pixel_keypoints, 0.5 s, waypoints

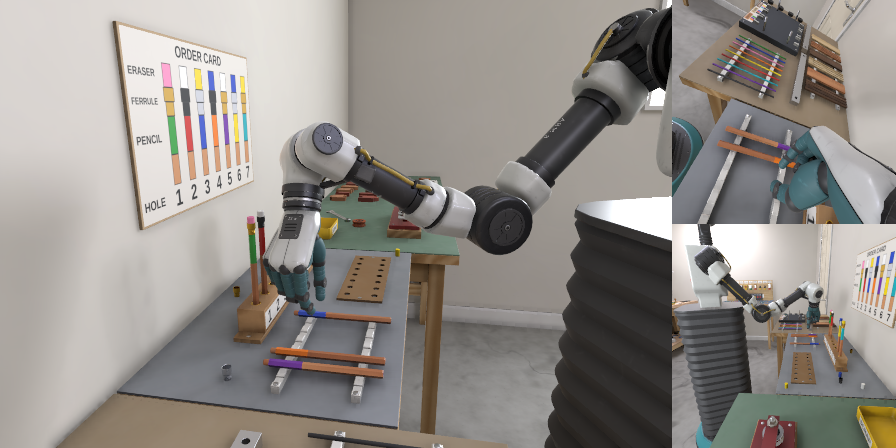R -33 117 663, 21 89 41, -40 46 -79, 9, tips 16 30 124, 15 63 126, 7 44 74, -10 40 66, -21 39 60. Base. Camera 1254, -1 -97 -26

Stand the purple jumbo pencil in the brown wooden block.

R448590360480672397475697393i500500500m500500500r500500499l500500500 B500500500
